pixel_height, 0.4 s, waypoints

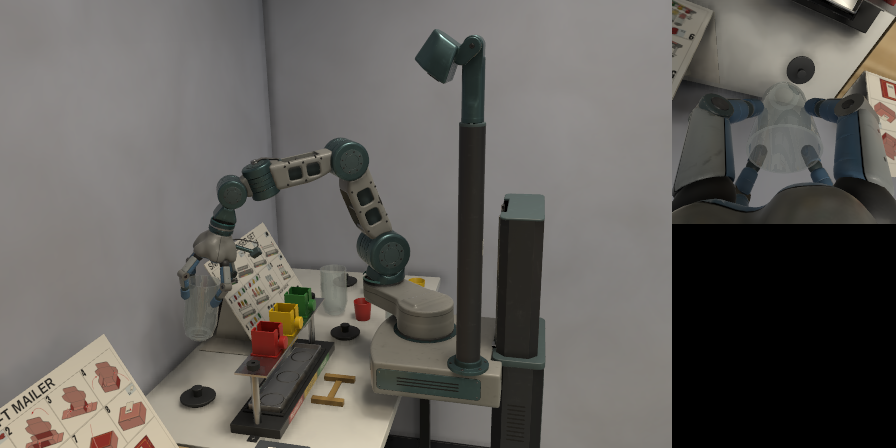R -347 589 1490, -34 94 -4, -64 -26 -72, 79, tips 0 -48 157, 49 0 157, 0 49 157, -48 0 157. Base. Camera 851, -1 28 96, 100 4 0

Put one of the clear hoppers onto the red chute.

R233269344502463499485t500516496i475500493m500475493r524500493 B500500500
